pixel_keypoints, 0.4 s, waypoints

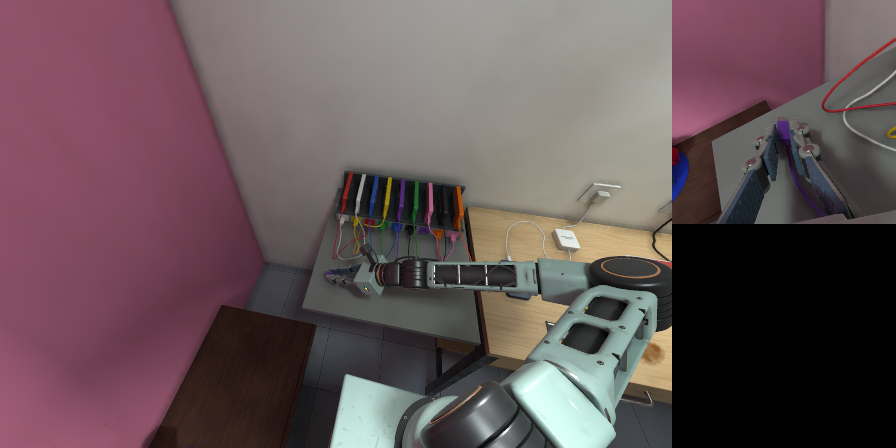R -4 159 846, -70 13 70, 46 -67 58, 15. Base. Camera 786, 0 -65 -76

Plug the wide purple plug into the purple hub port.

R555560355526559408531552394 B500500500
